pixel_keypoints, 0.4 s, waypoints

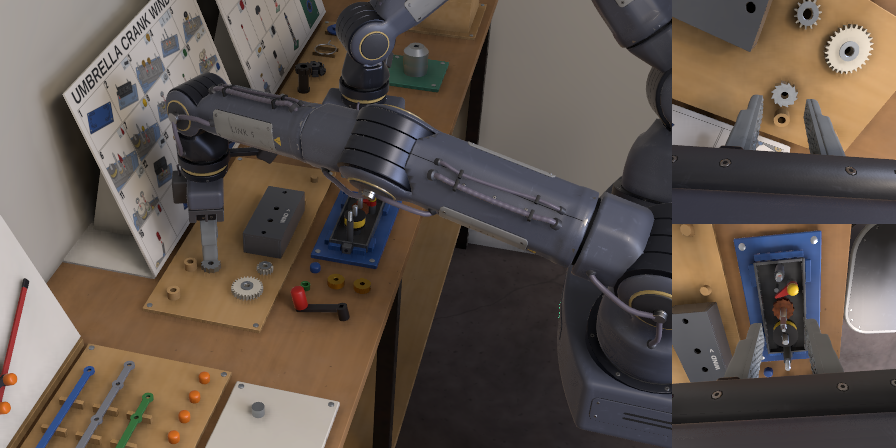R 38 -79 1650, -1 80 60, 97 16 -20, 38. L -178 24 1587, -1 80 59, 9 59 -80, 38. Base. Camera 1010, 1 -81 -59

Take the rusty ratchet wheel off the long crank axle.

R526364520505460519543470520 L370450513 B500500500
